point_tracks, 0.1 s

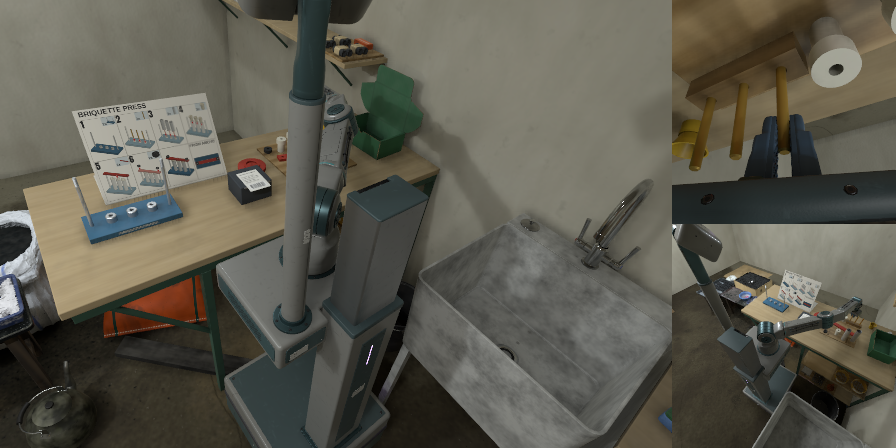R -150 -436 1660, -23 36 90, -96 9 -28, 9. Base. Camera 866, 11 -76 -65
0: (304.5, 103.2, 1.552)
1: (303.4, 121.0, 1.664)
2: (296.7, 121.2, 1.656)
base: (0.000, 0.000, 0.000)

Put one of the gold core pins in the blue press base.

0: (304.7, 96.9, 1.534)
1: (302.6, 115.3, 1.645)
2: (297.9, 115.4, 1.640)
